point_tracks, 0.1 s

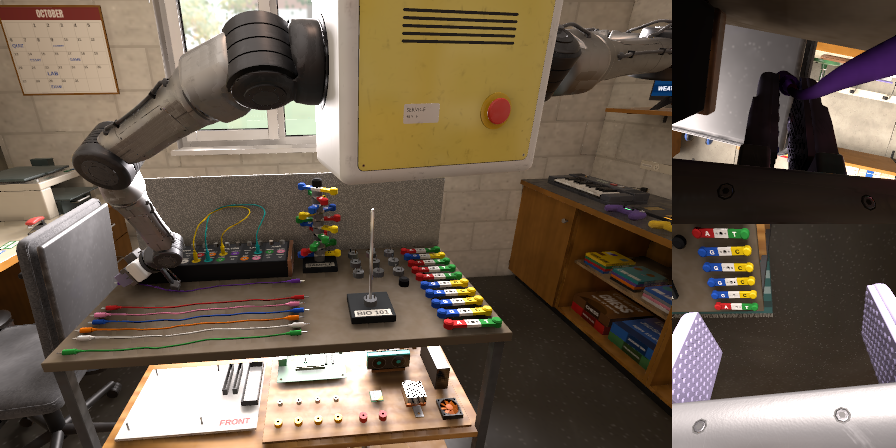R 446 -319 975, 1 93 36, 97 -10 23, 94. L -591 151 970, -84 47 28, -9 39 -92, 10. Camera 528, -1 -93 -36
0: (500.4, 62.9, 0.932)
1: (476.0, 110.3, 0.962)
2: (510.9, 109.2, 0.988)
10: (153.6, 257.9, 0.937)
11: (120.5, 279.9, 0.956)
12: (127.5, 274.1, 0.984)

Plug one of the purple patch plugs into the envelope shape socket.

0: (500.3, 62.9, 0.932)
1: (476.0, 110.4, 0.962)
2: (510.9, 109.2, 0.988)
10: (152.7, 244.7, 0.932)
11: (123.2, 270.2, 0.956)
12: (127.2, 265.7, 0.975)
